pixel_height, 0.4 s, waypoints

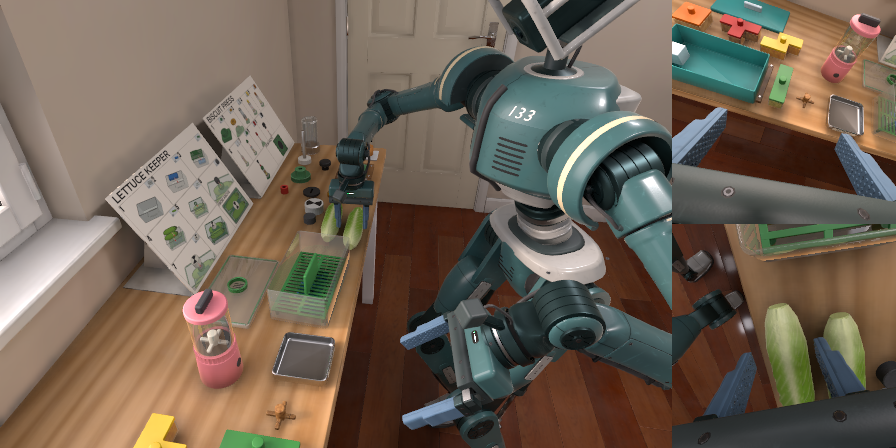R 30 686 990, 1 100 1, -99 1 15, 60. L 92 509 374, -77 64 9, 9 -2 100, 110. Base. Camera 761, -1 57 82, 100 2 0

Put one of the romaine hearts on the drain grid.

R351236028500501500500 B500500500
